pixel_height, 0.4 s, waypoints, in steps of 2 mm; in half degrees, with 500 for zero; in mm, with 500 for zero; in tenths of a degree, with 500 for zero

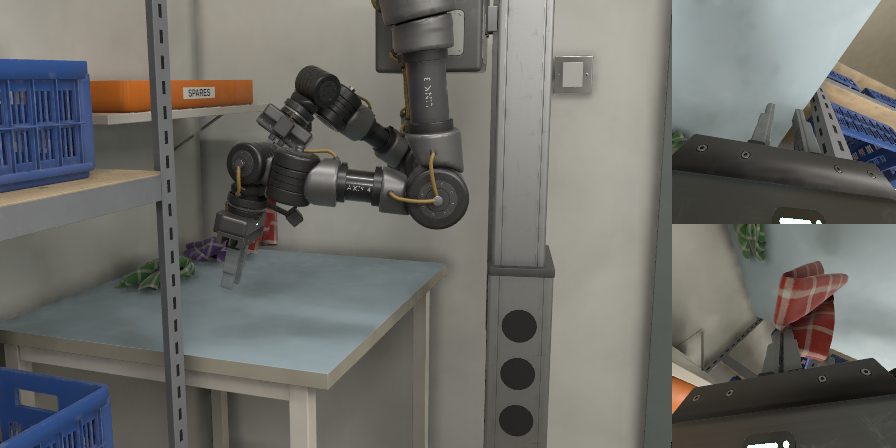R -164 172 1595, -61 78 -16, 79 59 -13, 2. L -185 336 1313, -23 97 6, -21 1 -98, 26. Base. Camera 1236, 0 18 98, 100 1 0

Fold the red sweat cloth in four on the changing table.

R289196500498503487501 L231278450500500498500
